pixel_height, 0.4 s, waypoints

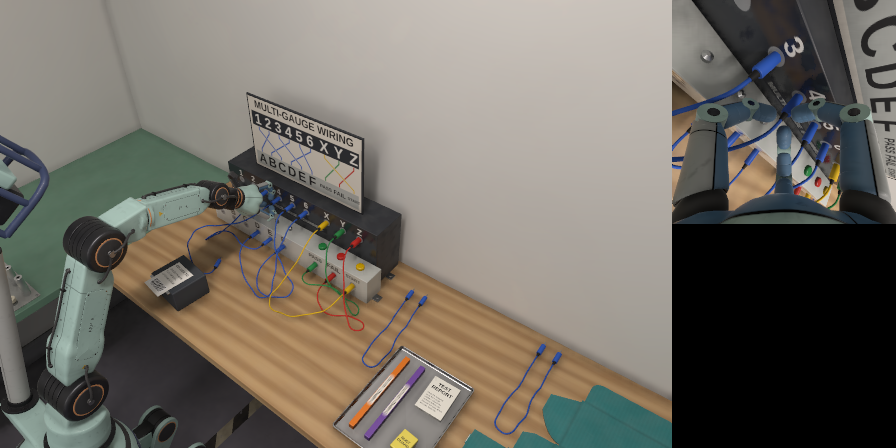R -227 1029 1313, 50 61 61, 86 -39 -32, 20, tips 0 -18 133, 15 9 133, -16 9 133. Base. Camera 1186, -2 65 76, 100 3 0

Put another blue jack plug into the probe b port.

R253204186495493504501t500500500i501500500m500500500 B500500500
